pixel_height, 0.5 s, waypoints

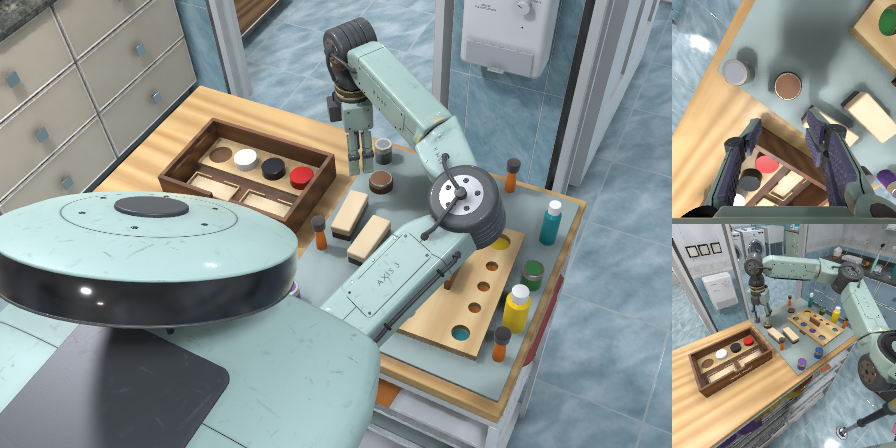R -28 896 953, -1 100 0, 16 1 -99, 57. Base. Camera 997, -6 75 66, 100 8 0

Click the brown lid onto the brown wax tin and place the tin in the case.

R457177072500495499500 B500500500
